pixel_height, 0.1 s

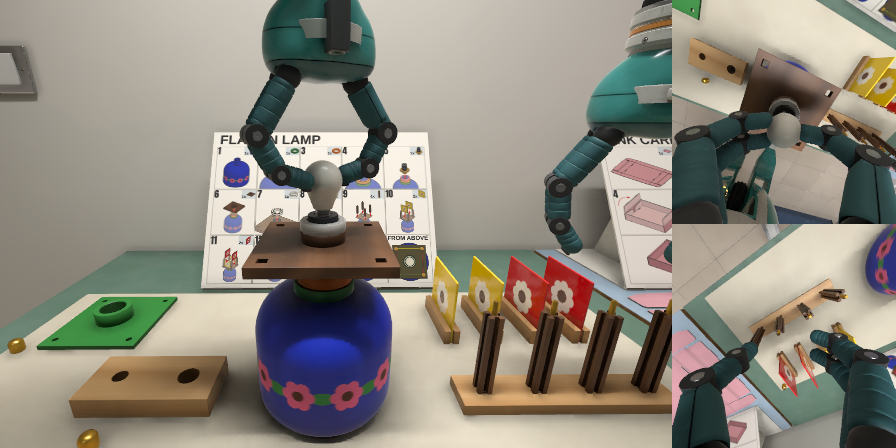R 249 96 264, 0 100 0, -89 -1 46, 58, tips 0 -38 146, 12 36 147, -12 37 146. L -12 53 283, 0 100 0, 93 0 37, 24, tips 0 22 129, 12 -19 131, -12 -19 131. Base. Head 0 17. Camera 281, 0 30 96, 100 0 0

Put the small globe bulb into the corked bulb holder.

R621239185500500500501t500500500i500500500m500500500 L321186227500554499485t500489495i500509496m500510495 B500500500
